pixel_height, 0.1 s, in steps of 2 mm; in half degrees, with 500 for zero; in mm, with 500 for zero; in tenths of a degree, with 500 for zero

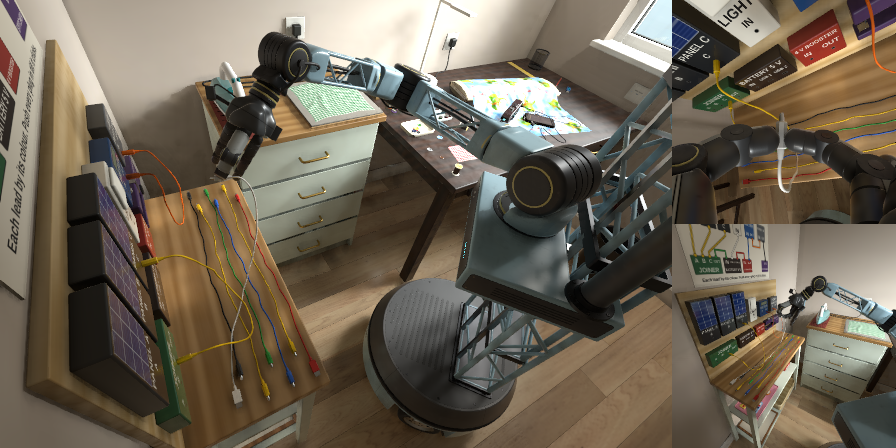R -198 481 541, -44 69 -58, -18 56 81, 4, tips 0 -16 159, 30 123 158, 0 10 161, -30 110 169. Base. Camera 1519, 8 75 66, 99 -10 0

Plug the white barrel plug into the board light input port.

R215174528489490509496t500508495i500502498m500488493r500504497
